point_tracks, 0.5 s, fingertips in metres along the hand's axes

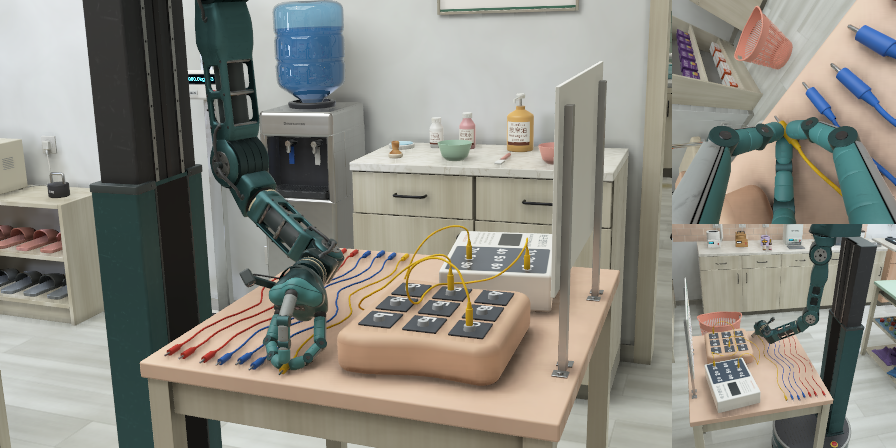R -77 211 1377, -16 81 -56, 20 59 78, 6, tips 0 -9 149, 10 6 150, -11 6 150. Base. Camera 552, -4 -97 -24
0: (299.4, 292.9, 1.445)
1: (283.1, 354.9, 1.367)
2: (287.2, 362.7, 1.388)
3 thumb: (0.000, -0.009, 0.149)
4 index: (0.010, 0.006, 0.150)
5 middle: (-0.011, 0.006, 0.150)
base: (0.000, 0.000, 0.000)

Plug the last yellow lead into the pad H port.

0: (298.7, 288.5, 1.443)
1: (282.5, 351.7, 1.368)
2: (285.7, 357.6, 1.384)
3 thumb: (0.000, -0.008, 0.149)
4 index: (0.004, 0.002, 0.147)
5 middle: (-0.005, 0.002, 0.147)
